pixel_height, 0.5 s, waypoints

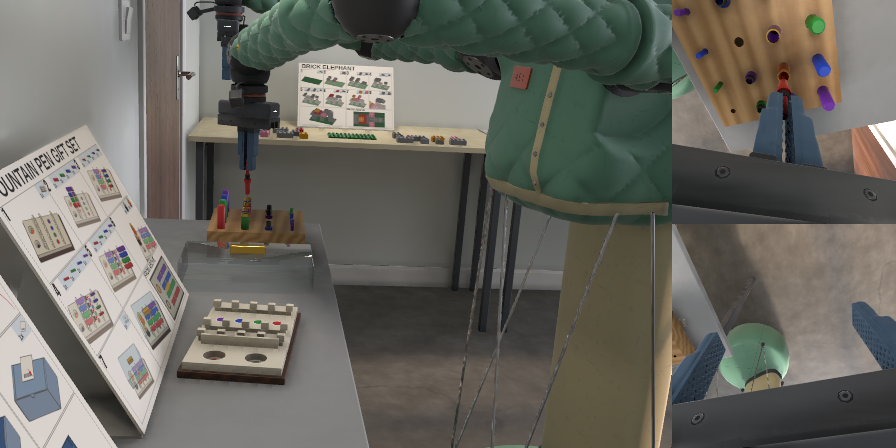R -248 116 1819, 0 100 0, -8 0 100, 110. L -157 264 1456, 0 100 0, -92 0 39, 5. Camera 422, 1 25 97, 100 -5 0

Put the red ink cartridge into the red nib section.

R227072305 L246183117500500500495
